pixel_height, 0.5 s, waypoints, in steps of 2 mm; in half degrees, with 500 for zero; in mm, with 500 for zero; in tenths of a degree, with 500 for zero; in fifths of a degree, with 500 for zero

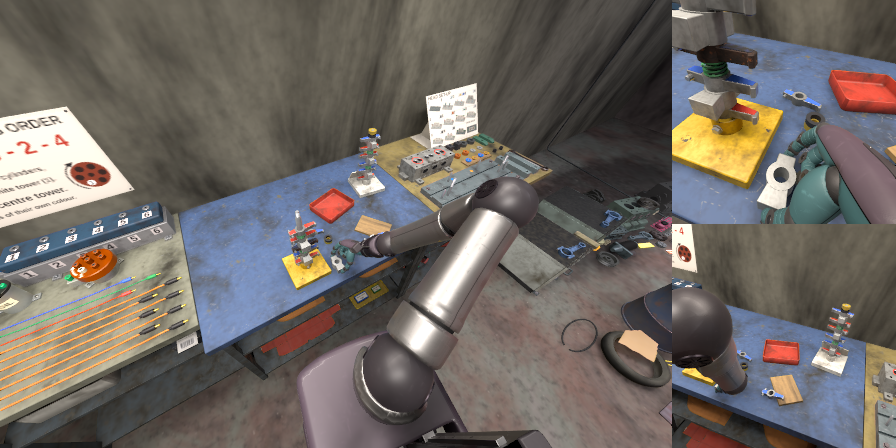R 8 767 486, -44 86 -25, -50 0 87, 41, tips 14 10 125, 14 86 125, 7 45 63, -10 43 56, -22 42 51. Base. Head -19 48. Camera 1638, 0 75 66, 100 0 0

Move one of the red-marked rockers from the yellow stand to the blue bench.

R337262436500500500508t500494500i501504500m500499508r500498506l500498504 E500500
